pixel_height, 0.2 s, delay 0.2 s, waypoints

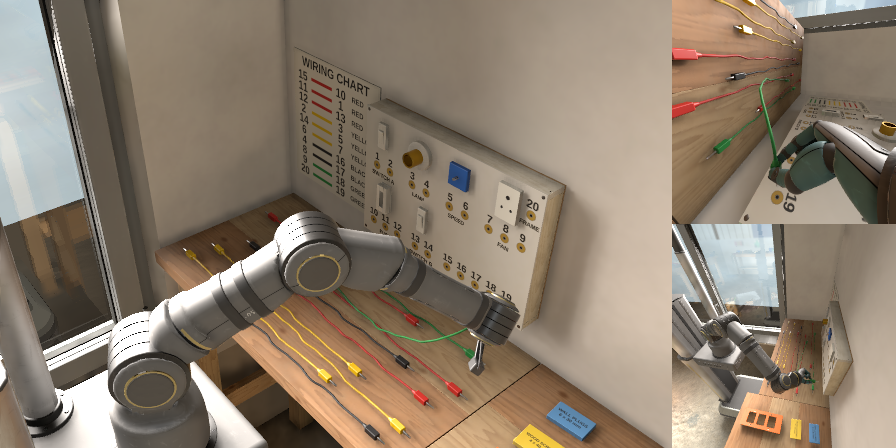R 254 863 957, 53 71 46, -65 0 76, 1, tips 13 30 103, 14 49 104, 5 38 53. Base. Camera 993, 0 57 82, 100 0 0

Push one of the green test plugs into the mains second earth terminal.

R487312131500498499499t502507498i501493498m500500500 B500500500
